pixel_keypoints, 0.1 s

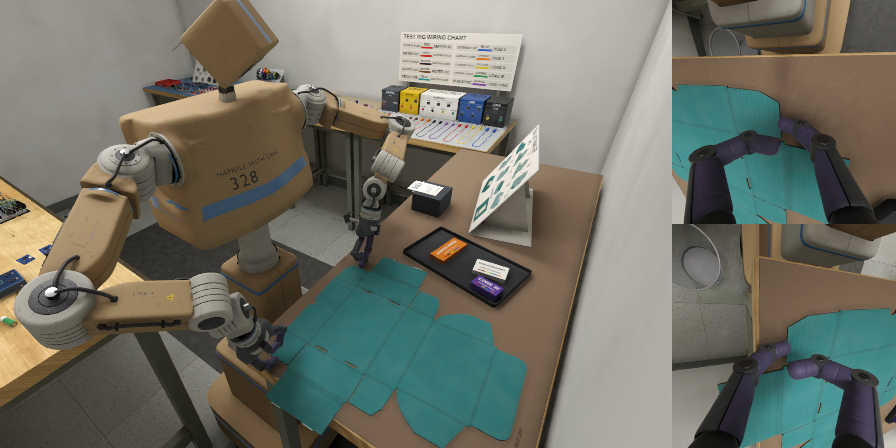R -142 311 820, 23 62 75, 51 -73 45, 0, tips 0 0 146, 0 11 108. L 78 120 1090, -15 95 28, 54 -16 83, 0, tips 0 1 146, 0 -12 108. Base. Camera 719, -5 -83 -55

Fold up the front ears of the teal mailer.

R419668507437703506442691506t500495503i500500500 L530504496t500504503i500500500 B500500500
